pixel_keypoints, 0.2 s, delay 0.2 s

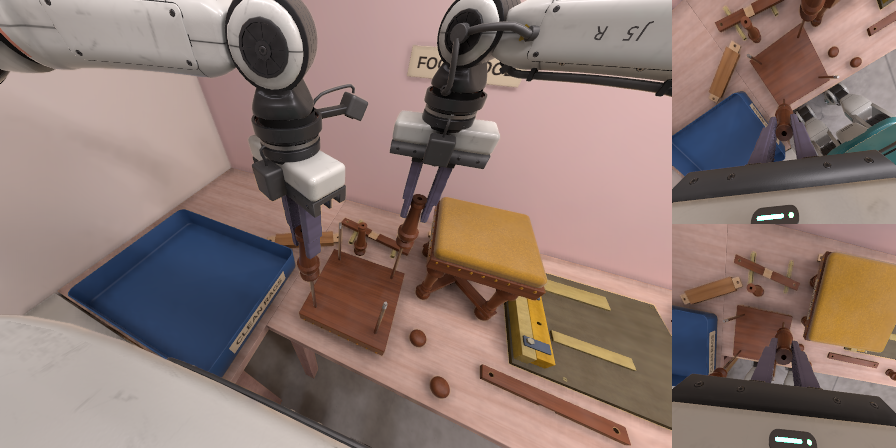R 148 -23 420, 0 70 72, 94 25 -24, 25. L -49 31 369, 0 70 72, 67 53 -52, 25. Base. Camera 1313, 0 -70 -72

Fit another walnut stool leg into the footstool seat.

R595405530570487516581491531 L461451533474541544467530508 B500500500
